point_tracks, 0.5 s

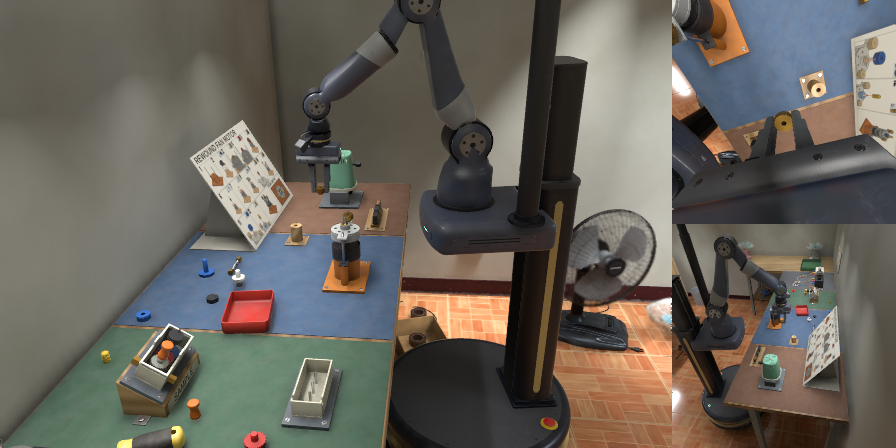R -41 -97 1476, 4 91 41, -98 -4 18, 24. Base. Camera 668, -5 -91 -40
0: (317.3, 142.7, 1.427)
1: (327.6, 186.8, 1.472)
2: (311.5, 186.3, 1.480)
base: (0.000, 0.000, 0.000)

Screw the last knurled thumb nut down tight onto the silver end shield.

0: (327.0, 149.3, 1.307)
1: (333.6, 196.2, 1.358)
2: (325.1, 197.3, 1.354)
